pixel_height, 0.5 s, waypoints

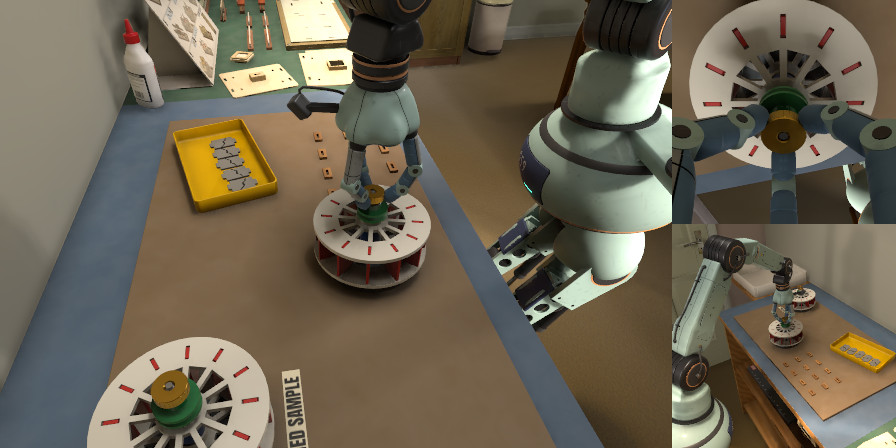R 47 351 464, 0 100 0, 59 -1 81, 24, tips 0 -20 146, 17 10 146, -18 10 147. Base. Camera 487, 0 66 75, 100 0 0

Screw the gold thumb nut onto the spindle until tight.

R372189137500500500509t500495500i504502500m496502500 B500500500
